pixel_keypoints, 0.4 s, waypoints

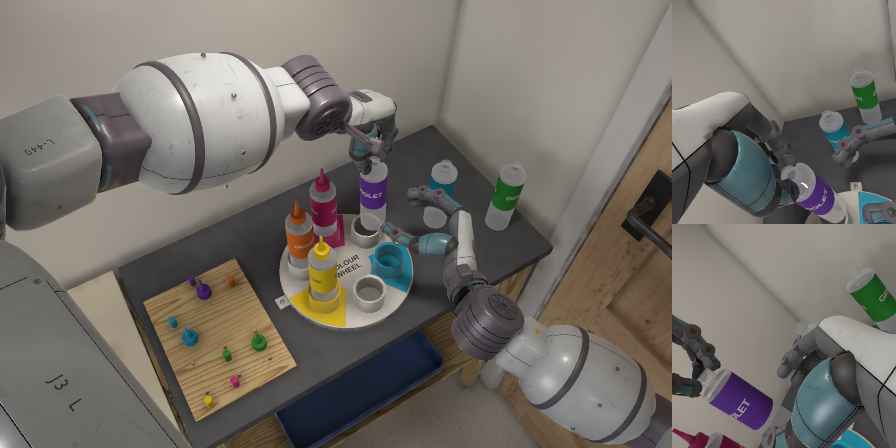R 121 -17 1009, -78 -35 52, 61 -65 46, 63, tips 21 17 153, 34 99 154, 9 100 154. L 57 -111 958, 6 56 83, -54 72 -45, 10, tips 23 -42 153, 34 -77 155, 8 -68 152. Base. Camera 1757, -1 -59 -81

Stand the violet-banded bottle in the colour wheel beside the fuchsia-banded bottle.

R627521500553509499580461501t500500500i500500500m500501500 L526344531524423530530411525t503492498i499508498m500498501 B500500500
